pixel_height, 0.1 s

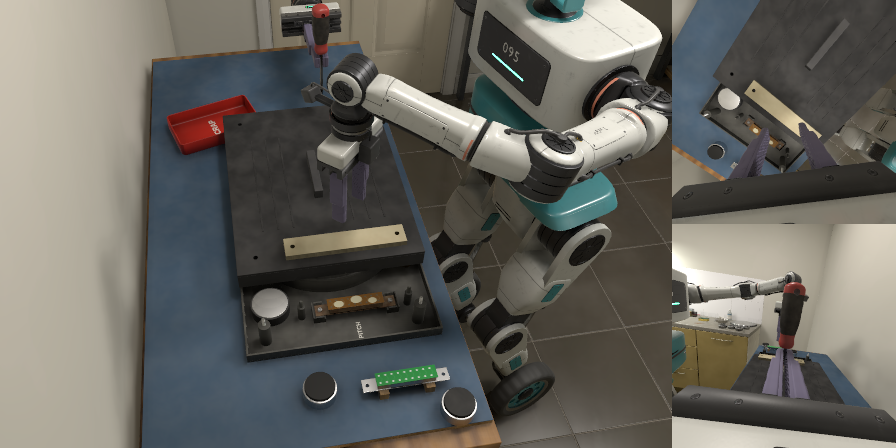R -26 752 1140, 17 6 -98, -98 0 -17, 5. L 29 819 797, 0 100 0, 53 0 85, 54. Base. Camera 1020, 1 74 67, 100 -1 0

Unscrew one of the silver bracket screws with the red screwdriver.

R324075260500500500495 L349197216500444500500 B500500500
